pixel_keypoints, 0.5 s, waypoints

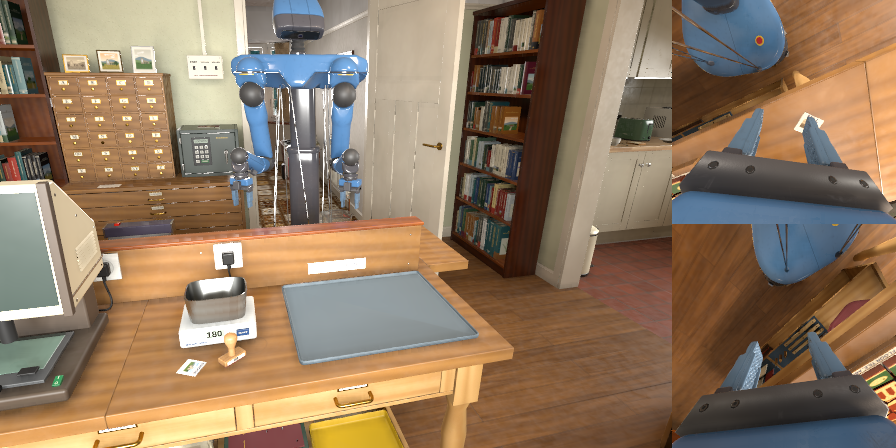R -433 -95 1883, 0 94 33, 94 12 -33, 65. L 64 -88 1868, 0 94 33, 93 12 -34, 57. Base. Camera 642, 0 -94 -34

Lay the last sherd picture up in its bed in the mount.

done
